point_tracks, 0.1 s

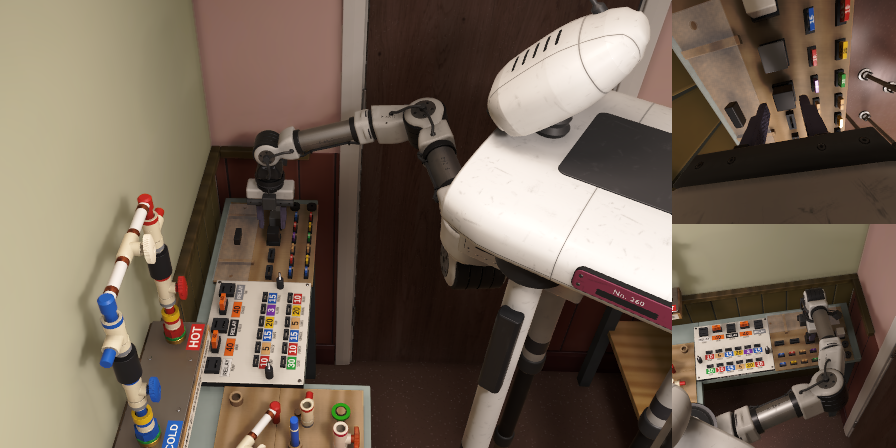R -158 -3 1656, -2 75 66, 100 3 -1, 42. Base. Camera 1156, 1 -75 -66
0: (269.3, 183.6, 1.578)
1: (259.0, 221.3, 1.657)
2: (284.0, 222.2, 1.656)
base: (0.000, 0.000, 0.000)

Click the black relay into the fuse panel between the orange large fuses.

0: (270.1, 190.5, 1.590)
1: (261.2, 227.7, 1.669)
2: (283.2, 228.4, 1.669)
